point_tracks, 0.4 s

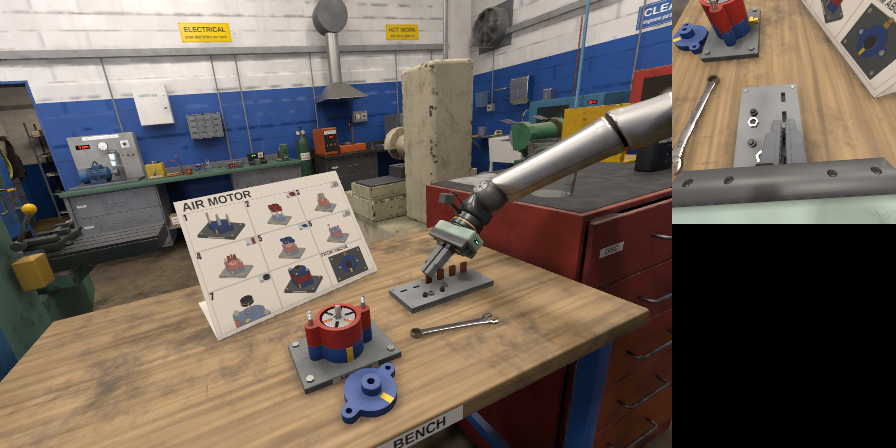R 213 106 705, -64 76 -6, -37 -24 90, 4. Base. Camera 377, -11 -95 -29
0: (460.2, 229.3, 0.712)
1: (431.2, 271.2, 0.694)
2: (424.6, 267.3, 0.716)
base: (0.000, 0.000, 0.000)

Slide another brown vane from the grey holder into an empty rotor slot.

0: (460.1, 226.1, 0.710)
1: (430.4, 267.7, 0.694)
2: (424.8, 264.5, 0.712)
